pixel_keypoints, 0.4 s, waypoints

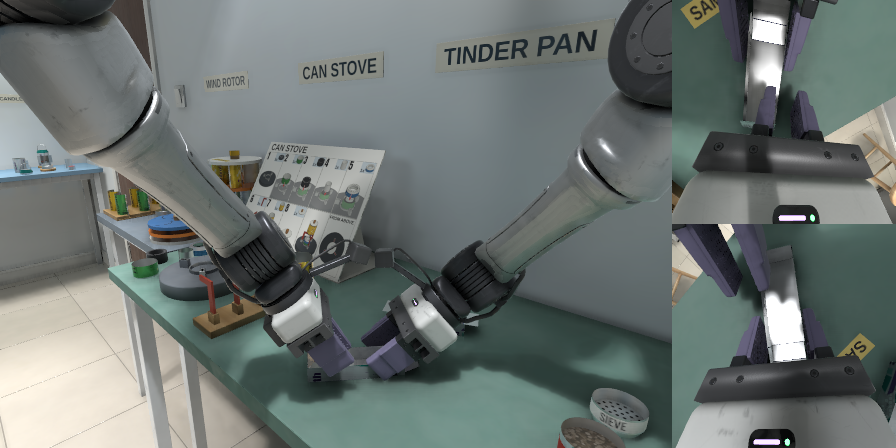R 59 181 555, -76 64 13, -7 -28 96, 43. L 0 169 518, 55 79 27, 8 28 -96, 22. Base. Camera 351, -1 -96 -28

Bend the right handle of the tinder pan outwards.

R609612501545710504537673496 L422597498490702493488674494 B500500500
